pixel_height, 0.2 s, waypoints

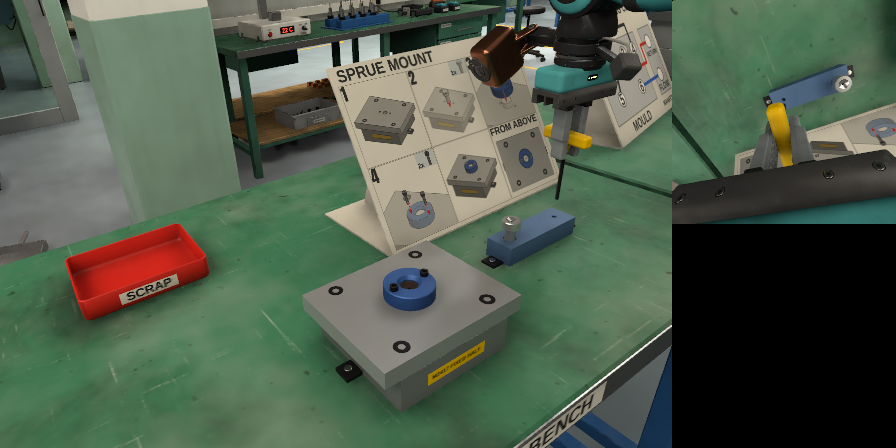R 318 279 693, 0 100 0, -90 0 -44, 15. Camera 422, -3 48 88, 100 7 0

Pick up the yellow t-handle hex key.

R561122189500539500485
